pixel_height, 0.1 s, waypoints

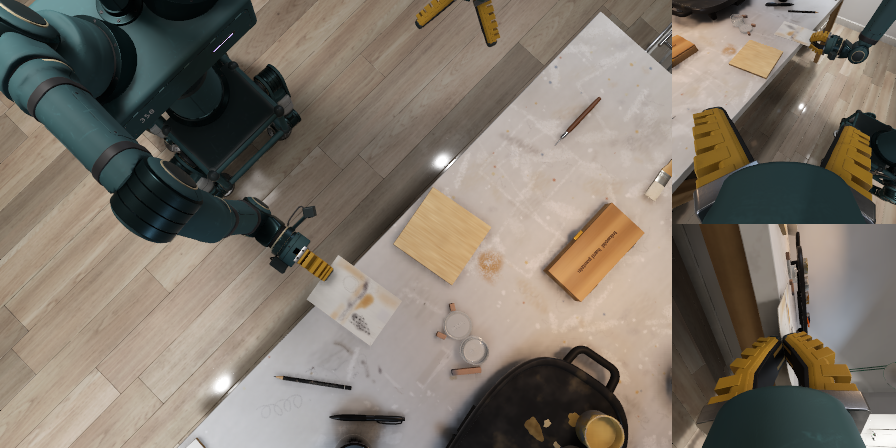R -23 976 -18, 80 8 -59, 7 -100 -5, 0. L 209 777 401, -21 57 -79, -95 7 30, 87. Camera 977, 0 100 9, 100 0 0

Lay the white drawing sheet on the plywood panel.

R324271010500500500500 L453036199500500500501
